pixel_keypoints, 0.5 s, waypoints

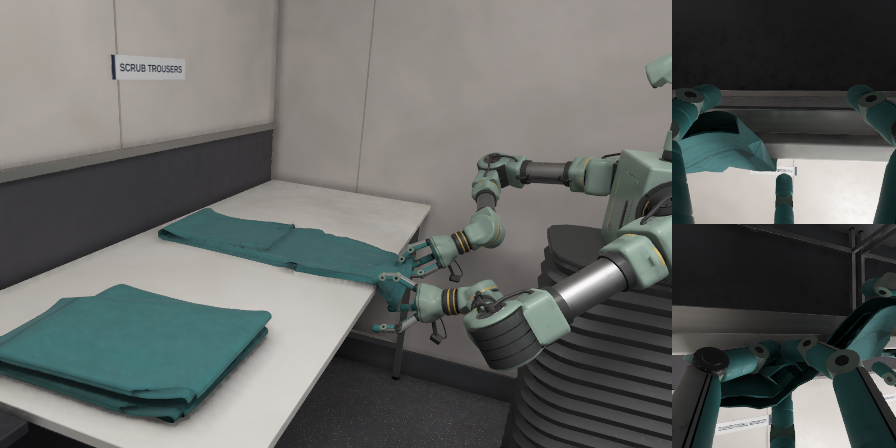R 177 117 1303, -90 41 13, -21 -16 -96, 4, tips 0 -13 145, 8 1 145, -9 3 146. L 113 194 1175, -89 11 43, -24 70 -67, 115, tips 0 66 147, 57 -33 147, -57 -33 147. Base. Camera 1299, 8 -95 -31

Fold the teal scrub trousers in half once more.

R607537500566565512565562486t500528480i463482464m539480463 L593612504542640517547592491t500487500i485509499m515508499 B500500500
